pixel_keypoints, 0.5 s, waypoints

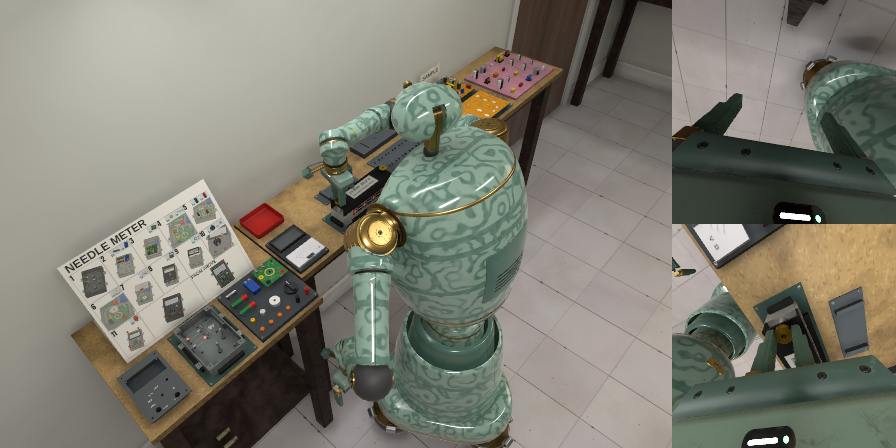R 10 -75 1591, 8 68 73, -53 -59 61, 22. L 53 494 1593, 7 70 71, 69 -55 47, 110. Base. Camera 1983, -7 -70 -71

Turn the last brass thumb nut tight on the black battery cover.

R499416499511464502493459496 L515713499531721500502765500 B500500500
